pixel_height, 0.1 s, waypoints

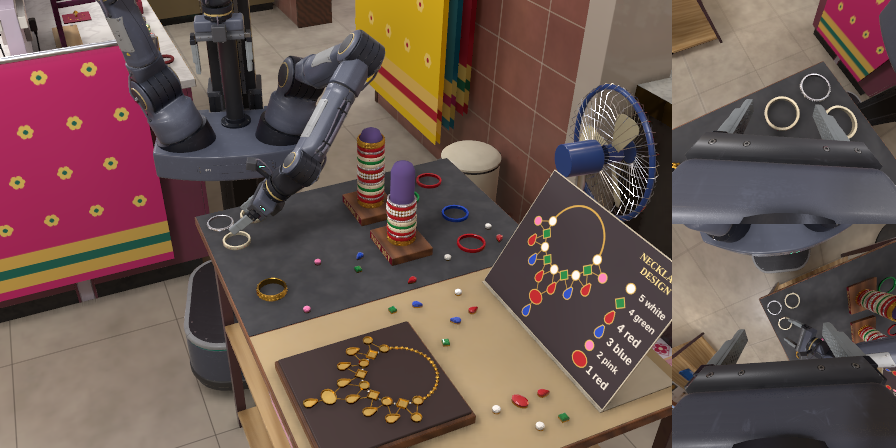R -282 690 1648, 0 100 0, 100 0 10, 110. L -258 1017 1489, -71 69 13, 18 0 98, 87. Base. Camera 1093, -1 57 82, 100 2 0

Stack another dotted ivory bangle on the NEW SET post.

R224066402 L240220068500500500500 B500501500
